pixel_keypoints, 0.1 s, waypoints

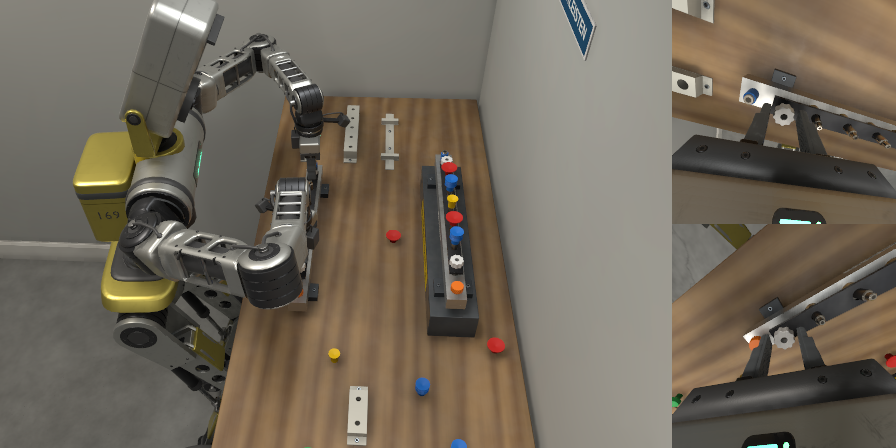R -80 88 1355, 1 70 71, 36 -67 65, 36. L -61 -140 1581, 2 70 71, 2 71 -70, 36. Base. Camera 1113, -2 -70 -71

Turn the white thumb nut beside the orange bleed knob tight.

R459501500461574499464544501 L473359500478426501472407500 B499500500
